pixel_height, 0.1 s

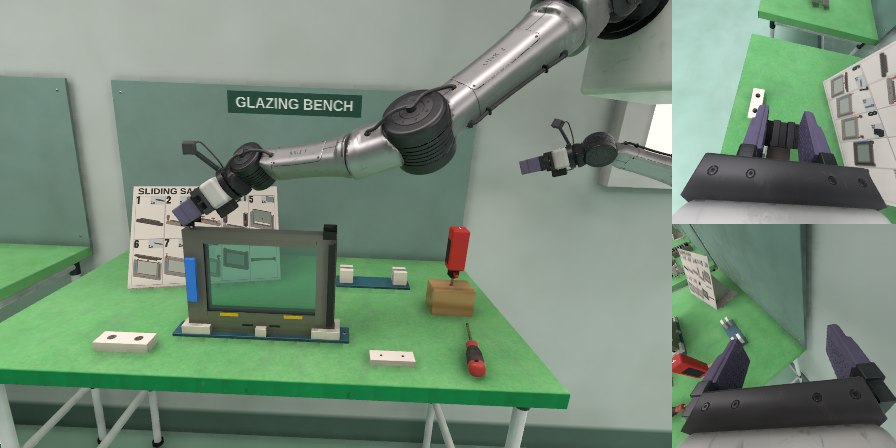R 579 89 1064, -76 34 55, 59 0 81, 94. L -299 179 707, -82 57 2, 2 0 100, 36. Base. Camera 455, 1 26 96, 100 -4 0

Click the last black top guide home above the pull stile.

R527165366 L187213271499501499464 B500500500
